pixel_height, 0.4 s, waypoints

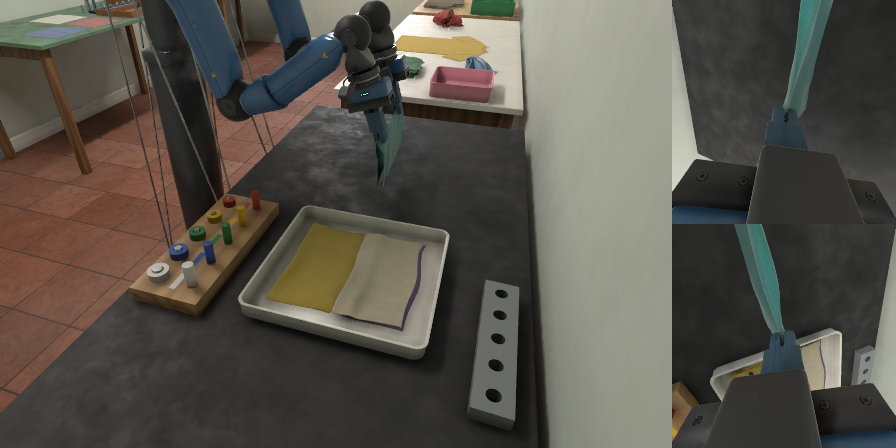R 102 414 927, 30 95 -9, 90 -32 -30, 3. L 159 414 1101, 30 95 -10, -90 32 29, 3. Base. Camera 594, 0 58 82, 100 0 0

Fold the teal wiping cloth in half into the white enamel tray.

R375146179500500501503 L392115180500500501503 B500500500
